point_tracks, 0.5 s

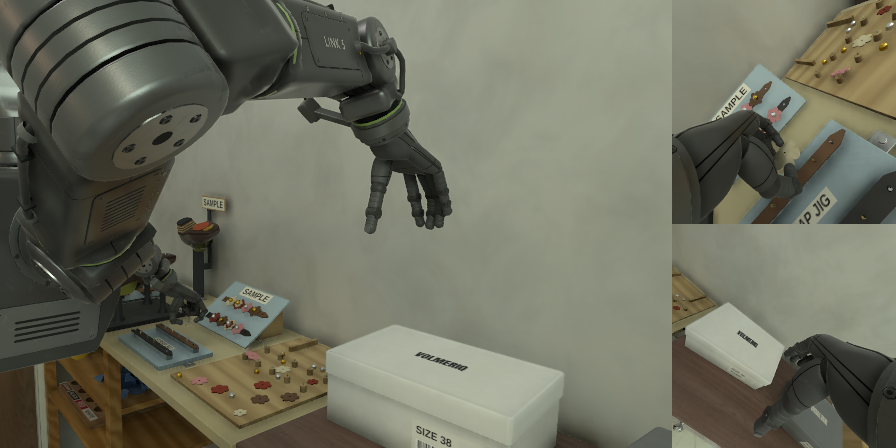R 76 -2 619, -3 99 13, 73 -7 68, 81, tips 13 -10 103, 18 89 104, 3 90 105, -11 90 102, -24 88 86. L -376 256 1298, -2 99 12, -85 5 -53, 16, tips 14 -19 90, 14 -58 92, 5 -36 61, -8 -34 54, -18 -33 49. Base. Camera 494, 2 -99 -13
0: (401.9, 121.0, 0.603)
1: (369.4, 224.3, 0.584)
2: (423.1, 218.8, 0.653)
3: (0.013, -0.010, 0.103)
4: (0.018, 0.089, 0.104)
5: (0.003, 0.090, 0.105)
6: (-0.011, 0.090, 0.102)
7: (-0.024, 0.088, 0.086)
10: (186.7, 277.3, 1.283)
11: (180.3, 324.5, 1.289)
12: (194.5, 322.3, 1.308)
13: (0.014, -0.019, 0.090)
14: (0.014, -0.058, 0.092)
15: (0.005, -0.036, 0.061)
16: (-0.008, -0.034, 0.054)
17: (-0.018, -0.033, 0.049)
base: (0.000, 0.000, 0.000)

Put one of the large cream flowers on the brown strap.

0: (401.9, 121.0, 0.604)
1: (369.3, 224.3, 0.585)
2: (423.0, 218.8, 0.653)
10: (163.6, 272.6, 1.361)
11: (158.2, 317.3, 1.365)
12: (170.9, 314.8, 1.388)
14: (0.014, -0.057, 0.091)
15: (0.005, -0.037, 0.061)
